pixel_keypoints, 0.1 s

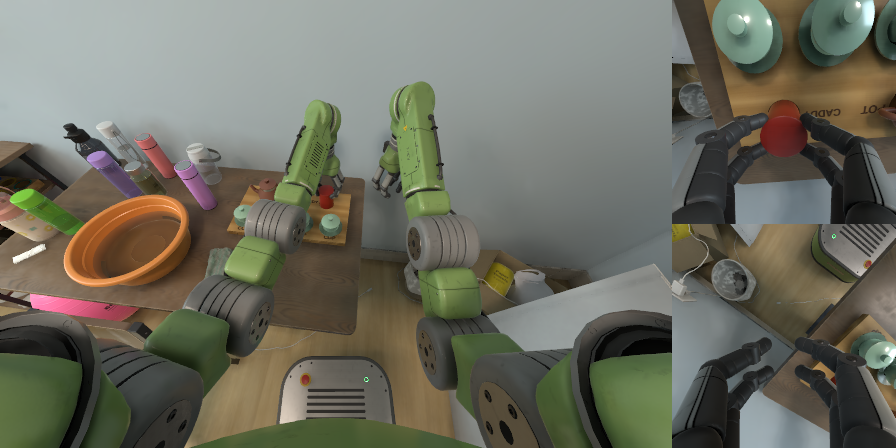R 165 -110 692, 0 60 80, -84 43 -32, 25, tips 19 -21 147, 18 20 146, -18 20 147, -18 -20 146. L -34 -115 770, 0 60 80, -97 -19 15, 33, tips 20 24 146, 18 -25 146, -18 -25 146, -18 25 146. Base. Head 0 53. Camera 1389, 0 -60 -80

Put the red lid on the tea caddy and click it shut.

R561397500559440502546451498t500500500i500500500m500500500r500500500 L488406501481447502499452500t500503500i500497500m500497500r500503500 B500500500
